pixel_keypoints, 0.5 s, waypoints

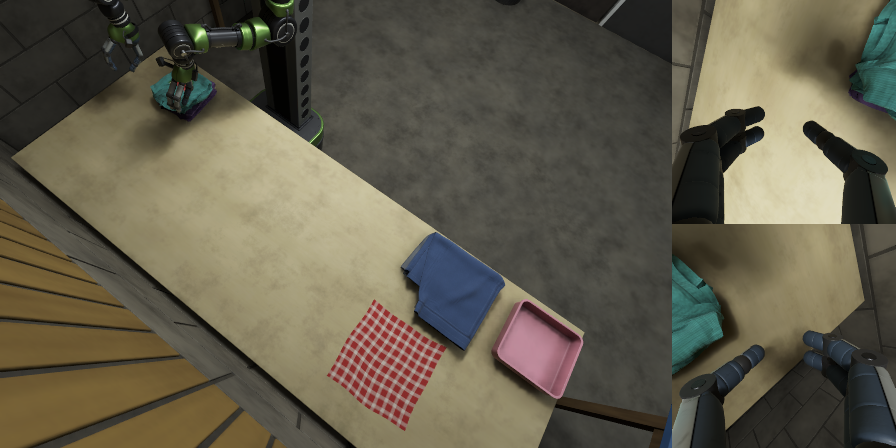R -752 -557 1149, -42 68 60, -70 18 -69, 40, tips 0 -29 145, 12 28 146, -12 28 146. L -532 -411 1112, -40 69 61, 14 -61 78, 40, tips 0 29 145, 12 -28 147, -12 -28 147. Base. Camera 1113, 8 -35 -93

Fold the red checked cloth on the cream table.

R295217499301270502282270489t500500500i500500500m500500500 L352282494354331495337334486t500500500i500500500m500500500 B500500500
